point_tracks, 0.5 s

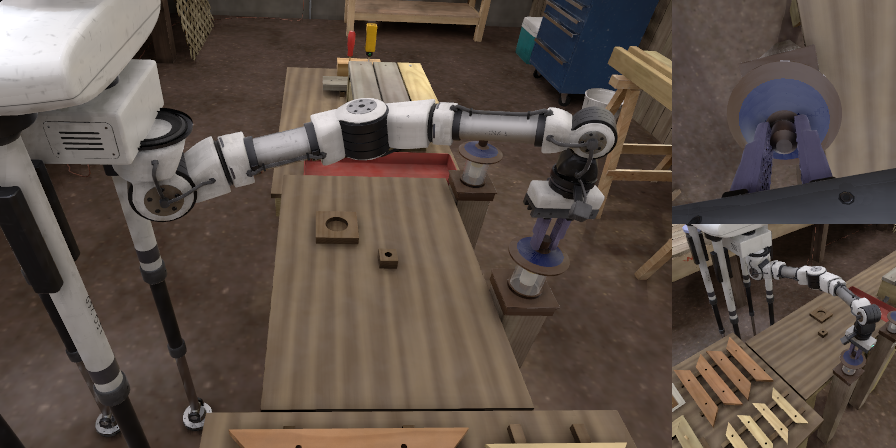R 383 33 860, -5 78 63, -100 -2 -5, 21. Base. Camera 720, 5 -78 -63
0: (566.8, 187.3, 0.785)
1: (554.2, 241.5, 0.861)
2: (532.5, 241.0, 0.859)
base: (0.000, 0.000, 0.000)

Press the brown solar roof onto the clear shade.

0: (564.9, 190.1, 0.789)
1: (557.5, 243.9, 0.866)
2: (525.9, 243.2, 0.863)
